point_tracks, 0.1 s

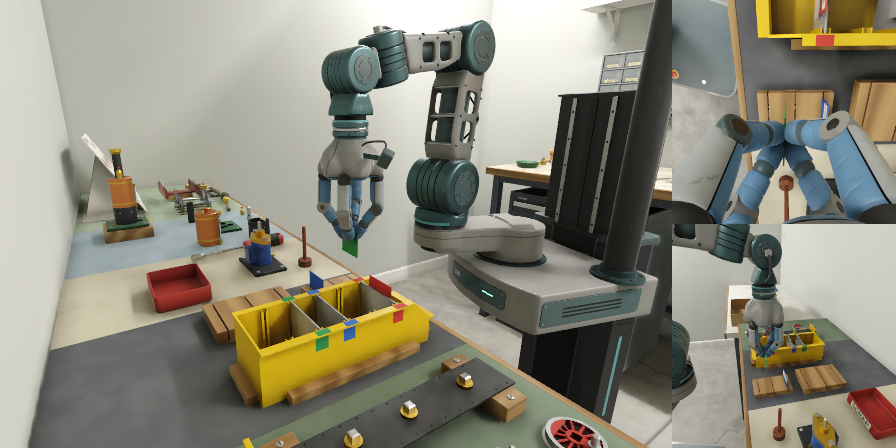R 25 10 673, 1 96 28, -97 -6 24, 2, tips 0 -10 157, 12 0 157, 0 11 157, -11 0 157. Base. Camera 1188, -1 -96 -28
0: (349.3, 160.5, 0.639)
1: (355.5, 229.1, 0.671)
2: (343.2, 228.3, 0.676)
3: (0.000, -0.010, 0.157)
4: (0.012, 0.000, 0.157)
5: (0.000, 0.011, 0.157)
6: (-0.011, 0.000, 0.157)
base: (0.000, 0.000, 0.000)

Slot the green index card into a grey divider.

0: (340.5, 164.4, 0.593)
1: (346.9, 237.8, 0.625)
2: (335.1, 237.0, 0.629)
3: (0.000, 0.001, 0.152)
4: (-0.001, 0.000, 0.150)
5: (0.000, -0.003, 0.149)
6: (0.004, 0.000, 0.148)
base: (0.000, 0.000, 0.001)
